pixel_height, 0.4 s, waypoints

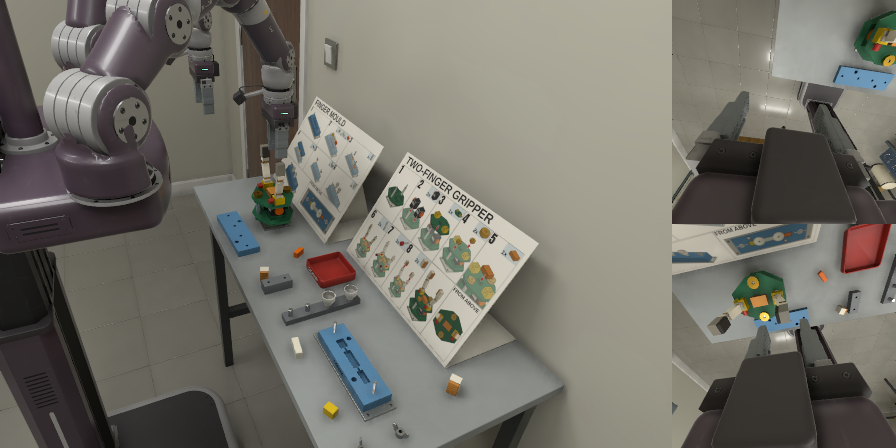R -117 466 1054, -1 100 0, 44 0 -90, 44. L -348 439 1280, 0 100 0, 44 0 -90, 94. Base. Camera 715, 3 54 84, 100 -6 0

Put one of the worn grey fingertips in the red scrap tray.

R279155230500499500500 L204103276500500500500 B500500500
